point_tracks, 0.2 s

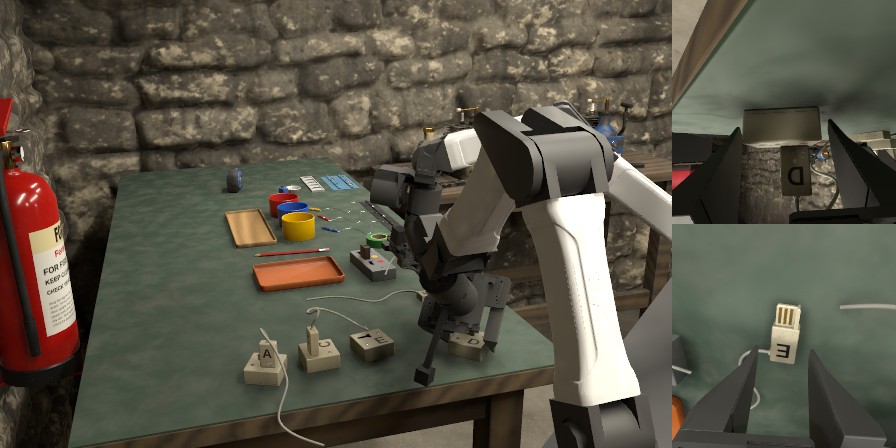R 181 108 1266, -10 92 38, 34 39 -86, 44. L 214 190 1073, 44 41 80, -85 -11 52, 75. Camera 1357, -3 -95 -31
0: (440.6, 221.6, 1.220)
1: (422.8, 272.1, 1.293)
2: (438.3, 287.8, 1.238)
10: (445.3, 319.0, 0.977)
11: (440.5, 335.4, 1.098)
12: (496.8, 347.1, 1.048)

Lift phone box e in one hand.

0: (439.3, 227.6, 1.224)
1: (421.7, 277.5, 1.297)
2: (437.0, 293.5, 1.242)
10: (439.2, 322.0, 0.954)
11: (434.9, 339.8, 1.074)
12: (492.3, 351.4, 1.025)
